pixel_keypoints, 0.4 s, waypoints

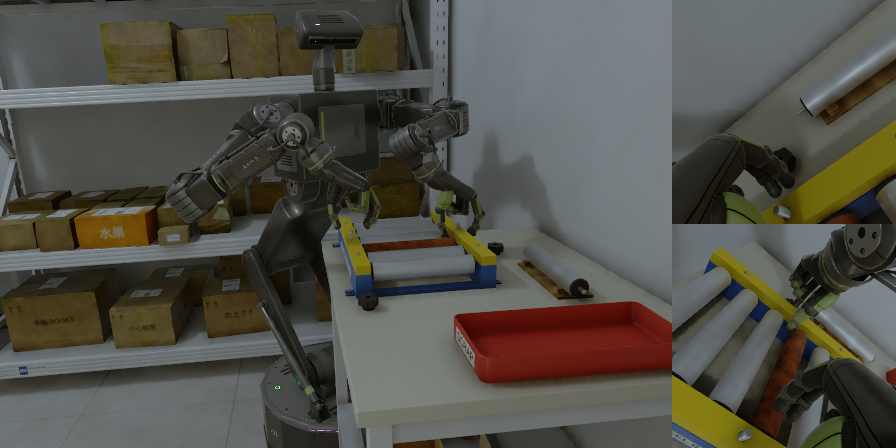R 34 -3 1042, 5 97 25, 100 -6 5, 46, tips 15 16 124, 24 78 126, 6 77 126, -10 40 66, -21 39 59. L 268 13 1088, 5 96 26, -99 7 -7, 47, tips 15 -16 125, 23 -78 126, 6 -78 125, -10 -40 66, -22 -39 59. Base. Camera 380, -5 -96 -27

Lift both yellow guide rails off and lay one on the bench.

R512437529501520527528517529t500500500i500500500m500501500r500500500l500500500 L621428500607510500634507500t500500500i500499500m500499500r500500500l500500499 B500500500
